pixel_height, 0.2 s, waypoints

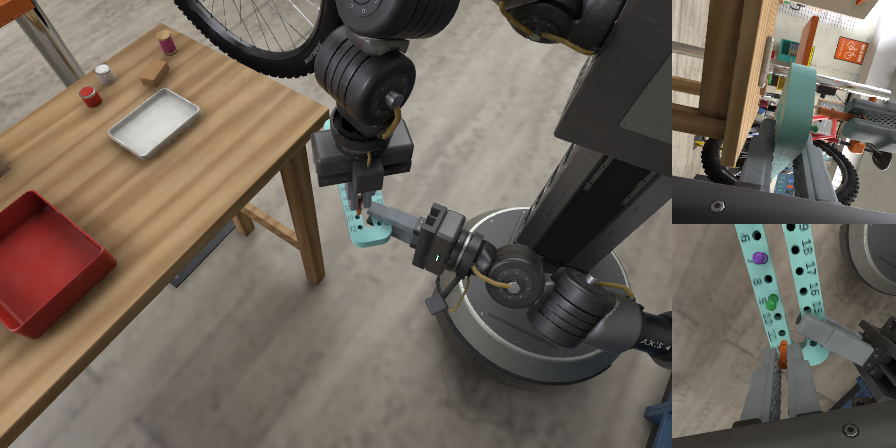R 12 487 326, -2 100 -1, 98 2 19, 7. L 39 547 336, -87 1 48, 0 -100 1, 16. Camera 612, -3 86 51, 100 4 0

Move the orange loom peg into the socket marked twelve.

R359206123500500498493 L375214065500500500484
